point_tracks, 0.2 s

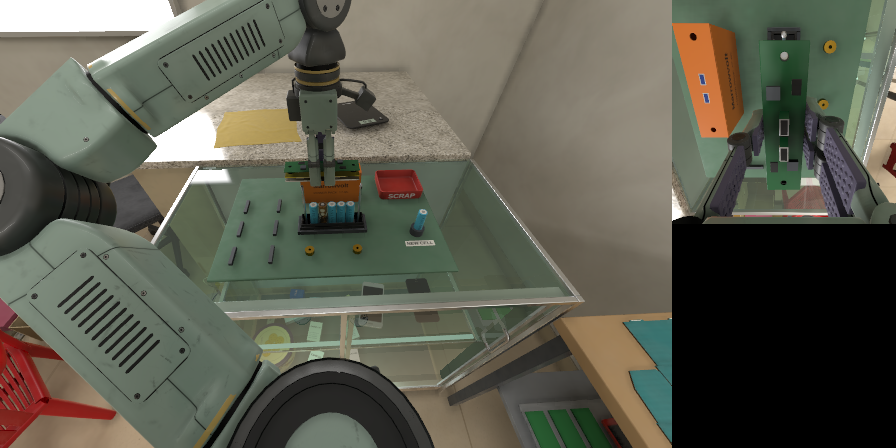R -26 -102 467, 0 69 73, 4 73 -69, 33. Base. Head -3 47. Camera 433, 0 -69 -73
0: (318.0, 102.4, 0.380)
1: (321.2, 160.9, 0.486)
2: (321.4, 177.2, 0.449)
base: (0.000, 0.000, 0.000)
head: (-0.045, 0.813)

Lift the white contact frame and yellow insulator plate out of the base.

0: (288.3, 102.8, 0.377)
1: (297.8, 162.3, 0.481)
2: (296.3, 177.2, 0.448)
head: (-0.046, 0.811)
